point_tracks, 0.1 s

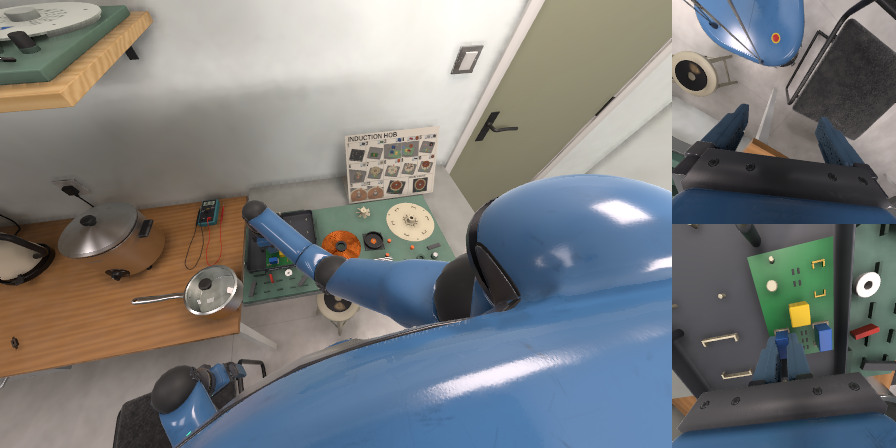R -247 92 871, 1 57 82, 17 81 -57, 15. L -307 444 616, 0 57 82, -79 51 -35, 94. Base. Camera 1620, 0 -57 -82
0: (263.1, 229.8, 0.773)
1: (271.4, 242.9, 0.881)
2: (271.5, 250.6, 0.861)
10: (201.7, 385.8, 0.517)
11: (202.5, 401.1, 0.595)
12: (242.5, 369.4, 0.636)
base: (0.000, 0.000, 0.000)

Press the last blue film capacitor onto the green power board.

0: (263.3, 229.9, 0.774)
1: (271.5, 244.6, 0.878)
2: (271.5, 249.1, 0.866)
